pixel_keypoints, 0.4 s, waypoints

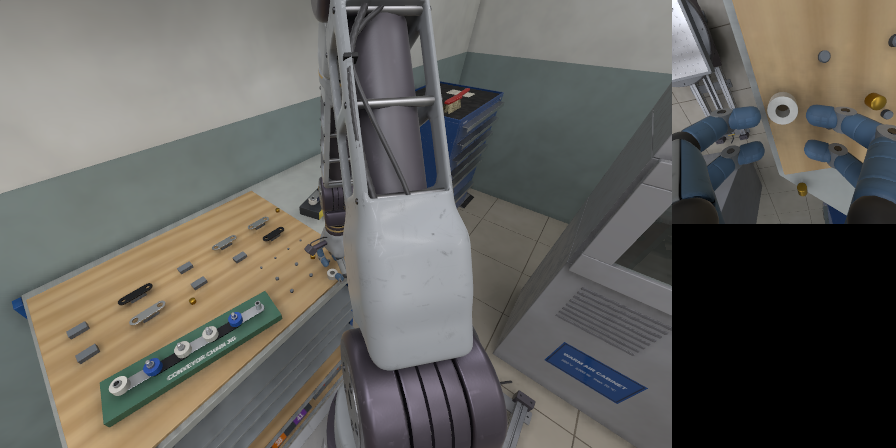R 4 124 748, 0 76 65, -61 -51 60, 38, tips 18 -27 131, 18 27 131, -18 27 131, -18 -27 130. Base. Camera 604, 0 -76 -65

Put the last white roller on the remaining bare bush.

R501525518505579521495564511t500505500i500492500m500492500r500507501
